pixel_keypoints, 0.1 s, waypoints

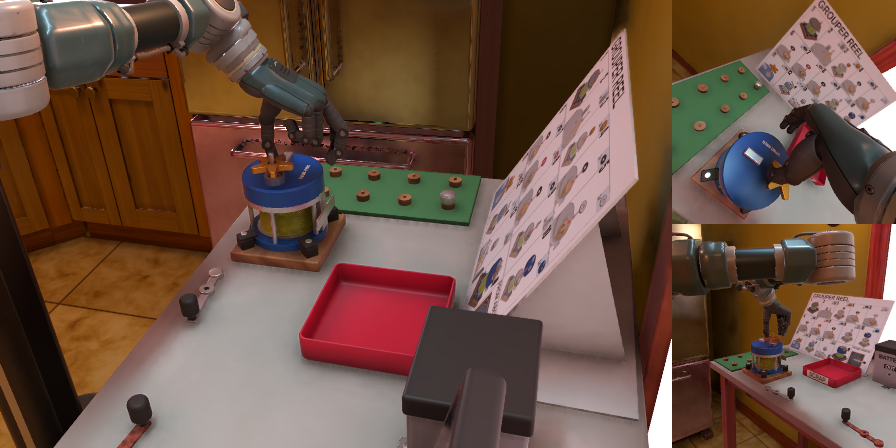R -45 -96 941, 6 86 51, 99 -1 -11, 65, tips 15 5 124, 24 85 125, 6 85 125, -10 40 66, -22 39 60. Base. Camera 554, -6 -85 -52

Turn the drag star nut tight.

R474271480452403479510398484t501507501i500500500m500500500r500500500l500500500 B500500500
